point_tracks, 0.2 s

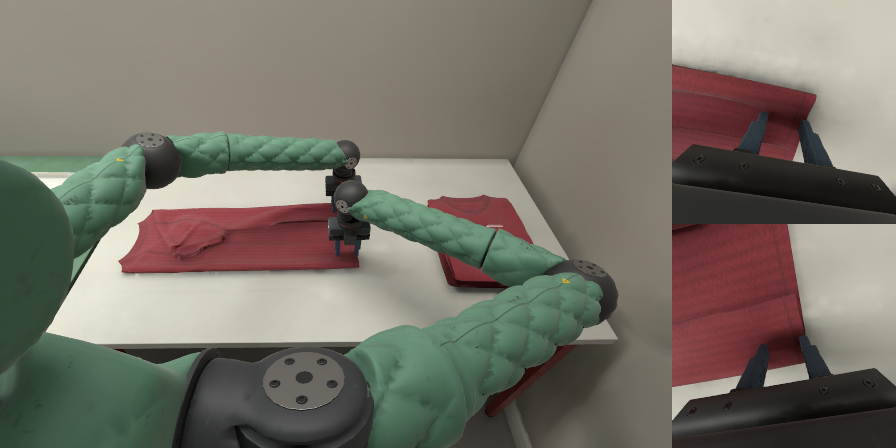R 33 80 1026, -3 70 72, 100 -2 6, 44. L 20 -52 1159, -3 70 72, 100 -2 6, 44. Base. Camera 1625, 2 -70 -72
0: (348.5, 221.5, 0.940)
1: (335.4, 250.5, 1.024)
2: (357.0, 249.9, 1.028)
10: (342.7, 178.6, 1.073)
11: (350.7, 207.0, 1.161)
12: (331.6, 207.4, 1.157)
base: (0.000, 0.000, 0.000)

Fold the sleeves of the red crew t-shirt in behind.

0: (348.2, 225.4, 0.951)
1: (335.3, 253.8, 1.035)
2: (356.6, 253.2, 1.039)
10: (342.8, 182.0, 1.082)
11: (350.8, 209.8, 1.170)
12: (331.8, 210.2, 1.166)
